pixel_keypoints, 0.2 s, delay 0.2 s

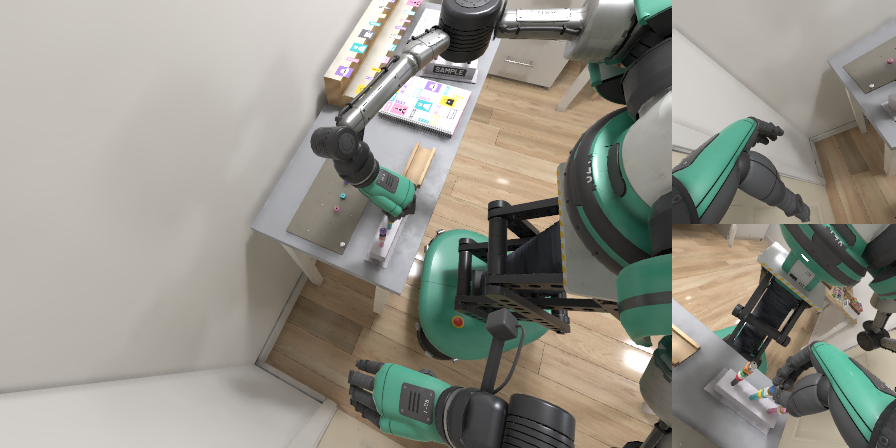R 118 -35 628, 10 39 91, 94 26 -21, 3, tips 15 37 124, 24 53 125, 6 56 125, -10 43 56, -22 42 50. L 93 237 458, 10 39 92, 97 16 -17, 96, tips 15 12 123, 21 -106 124, 4 -106 125, -13 -107 122, -28 -104 102. Base. Camera 1537, -10 -39 -92

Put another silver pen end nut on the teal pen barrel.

R561427503554468504557477501t500510497i499496498m500493497r500499500l501499501 L568740500 B500500500
